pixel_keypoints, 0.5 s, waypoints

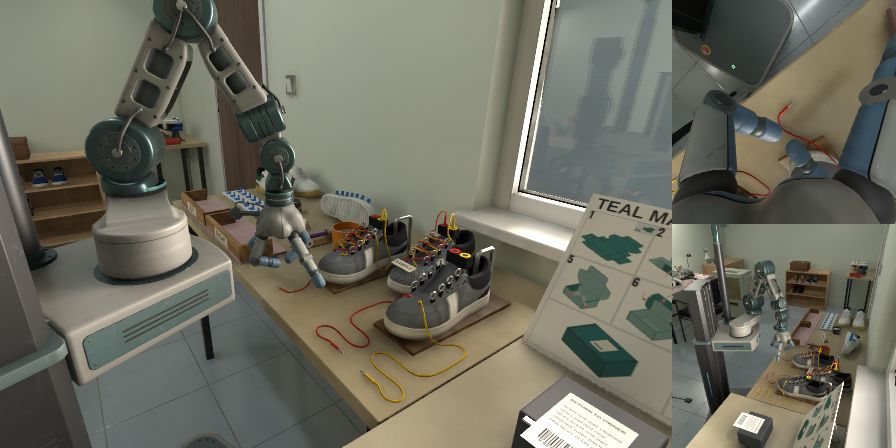R -120 104 866, -1 94 35, 74 -23 63, 13, tips 0 -16 127, 131 0 131, 0 16 128, -131 0 131. Base. Camera 456, 0 -94 -35

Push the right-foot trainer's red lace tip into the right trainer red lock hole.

R445510510439586506453578512t500500500i500500500m500500500r500500500
